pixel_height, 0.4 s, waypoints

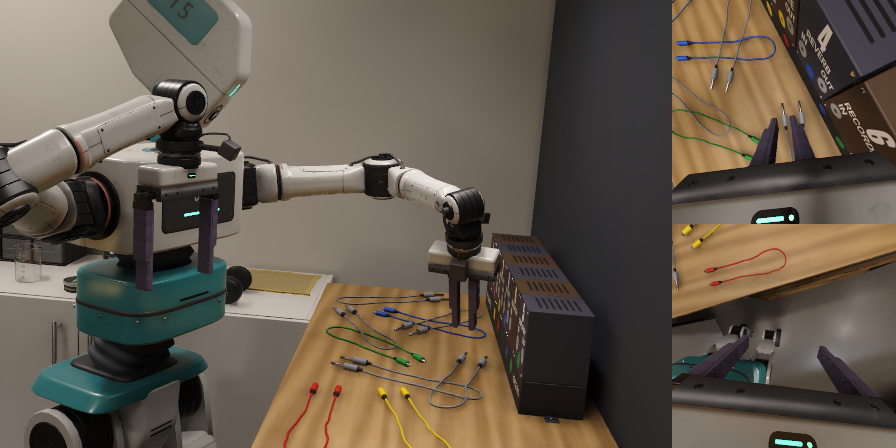R -223 308 1198, 0 100 0, -50 0 -87, 128. L 285 463 1555, 14 94 31, 91 0 -41, 22. Base. Camera 552, 1 18 98, 100 -6 0

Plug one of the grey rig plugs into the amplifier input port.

R175272244 L469327076503512498509 B500500500
